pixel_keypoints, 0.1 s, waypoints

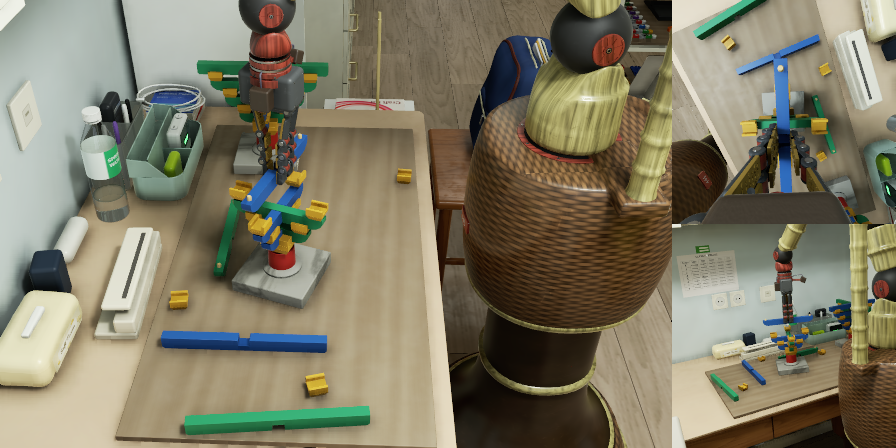R -100 -96 1265, 0 79 61, -93 -22 29, 17. Camera 955, 0 -79 -61

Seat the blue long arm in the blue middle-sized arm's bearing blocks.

R437338512446432513436429509
